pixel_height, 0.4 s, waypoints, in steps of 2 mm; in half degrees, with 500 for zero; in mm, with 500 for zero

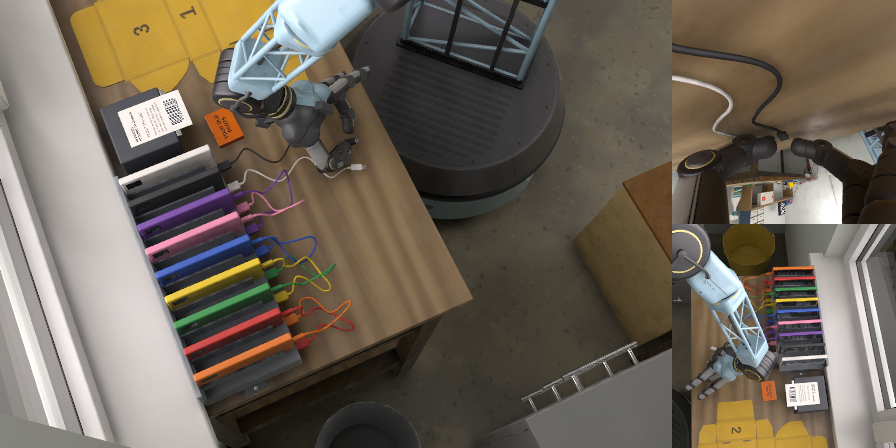R 29 1298 630, 64 77 1, 13 -12 98, 16, tips 0 -21 157, 30 124 157, 0 18 160, -30 125 157. Camera 2052, 0 94 34, 100 0 0

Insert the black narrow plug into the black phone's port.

R348140373500500500499t500500500i500500500m500500500r500500500
